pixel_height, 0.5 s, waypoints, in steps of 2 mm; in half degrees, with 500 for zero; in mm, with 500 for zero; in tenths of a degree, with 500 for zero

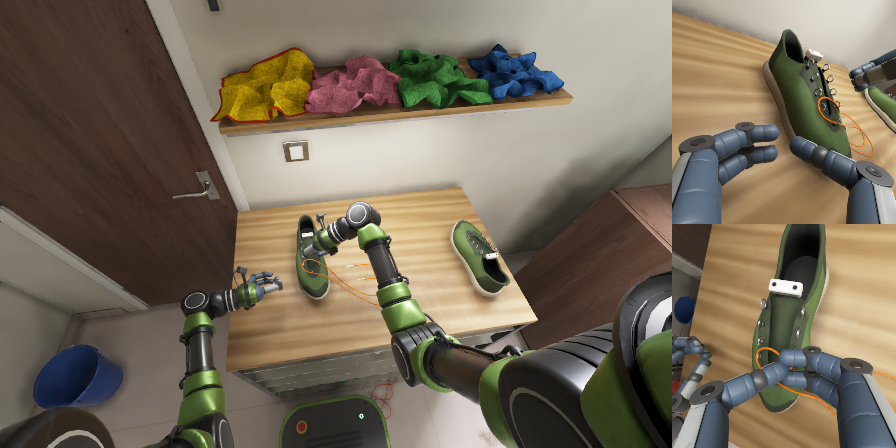R -61 778 466, -34 92 19, 85 21 48, 0, tips 0 -4 129, 12 4 131, -12 4 131. L -193 824 400, 52 50 70, 85 -41 -33, 10, tips 0 14 130, 12 -13 130, -12 -13 130. Base. Camera 1787, 0 80 60, 100 0 0

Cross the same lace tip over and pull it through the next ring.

R312261479514547484500t500501500i500499500m500499500 L275277482500500500501t500500500i500500500m500500500
